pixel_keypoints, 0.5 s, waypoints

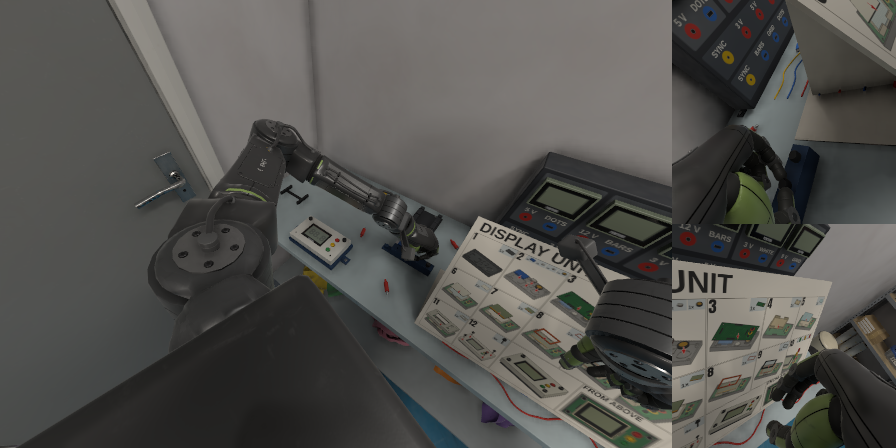R 367 208 339, 0 66 75, 100 5 -4, 19, tips 15 30 124, 24 64 125, 6 64 125, -10 41 66, -22 39 59. L 238 103 666, 4 66 75, -100 9 -3, 1, tips 18 -34 106, 18 -57 108, 7 -44 70, -10 -40 61, -21 -40 55. Base. Head 53 49. Camera 595, 0 -66 -75

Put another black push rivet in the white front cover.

R832675500731705500755708500t500500500i500500500r500500500l500500499 L592506480579546483583546483t500494498i501506497m500500495r500499496l500500497 B500500500 E499500
